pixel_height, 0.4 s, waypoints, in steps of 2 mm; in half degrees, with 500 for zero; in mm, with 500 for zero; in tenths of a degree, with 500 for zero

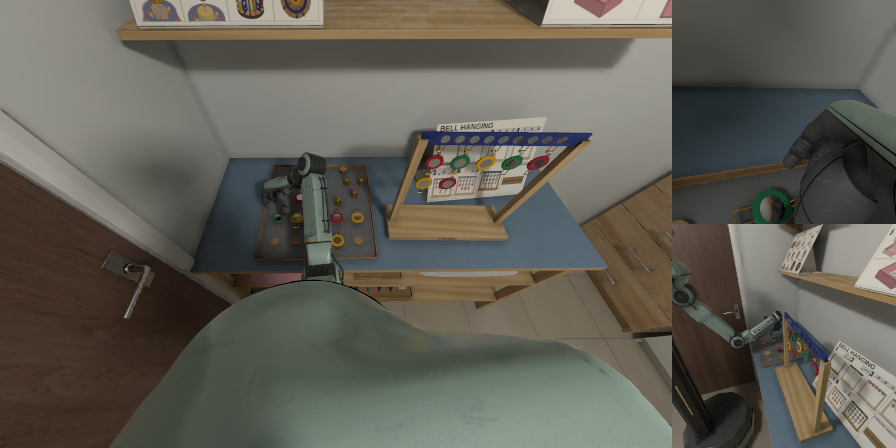R -229 683 501, -20 94 -29, -82 0 58, 45, tips 20 12 148, 19 100 150, 8 52 90, -14 48 79. Base. Camera 1549, 0 84 54, 100 0 0

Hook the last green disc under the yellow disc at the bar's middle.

R276213418501499500492t500506500i500494500m500500500r500500500 B500500500
